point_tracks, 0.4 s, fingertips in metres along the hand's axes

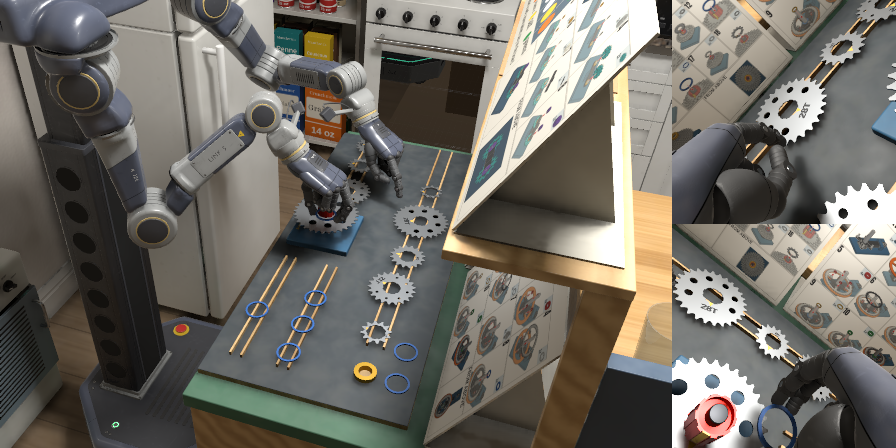R -18 -24 1340, -1 80 60, 95 19 -24, 35, tips 15 20 124, 23 70 125, 6 71 125, -9 41 58, -21 39 53. L 97 -94 1532, -3 83 56, -79 -36 50, 0, tips 33 -78 95, 29 -110 121, 5 -40 64, -10 -37 59, -22 -37 55. Base. Camera 899, 3 -80 -61
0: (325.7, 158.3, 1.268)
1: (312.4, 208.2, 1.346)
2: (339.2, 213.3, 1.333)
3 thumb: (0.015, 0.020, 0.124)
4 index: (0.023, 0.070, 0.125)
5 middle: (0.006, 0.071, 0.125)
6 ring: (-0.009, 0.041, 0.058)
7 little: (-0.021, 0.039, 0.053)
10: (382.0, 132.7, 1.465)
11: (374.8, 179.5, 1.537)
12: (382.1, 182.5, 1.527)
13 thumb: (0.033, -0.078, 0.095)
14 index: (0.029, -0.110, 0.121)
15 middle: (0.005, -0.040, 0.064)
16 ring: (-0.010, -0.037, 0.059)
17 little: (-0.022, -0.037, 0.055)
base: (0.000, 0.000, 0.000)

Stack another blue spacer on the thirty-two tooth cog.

0: (325.7, 140.5, 1.308)
1: (316.0, 190.4, 1.385)
2: (335.1, 194.0, 1.376)
3 thumb: (0.016, 0.032, 0.122)
4 index: (0.023, 0.064, 0.124)
5 middle: (0.006, 0.064, 0.123)
6 ring: (-0.010, 0.042, 0.056)
7 little: (-0.021, 0.040, 0.052)
10: (382.0, 132.6, 1.465)
11: (374.8, 179.5, 1.537)
12: (382.1, 182.4, 1.527)
15 middle: (0.005, -0.041, 0.064)
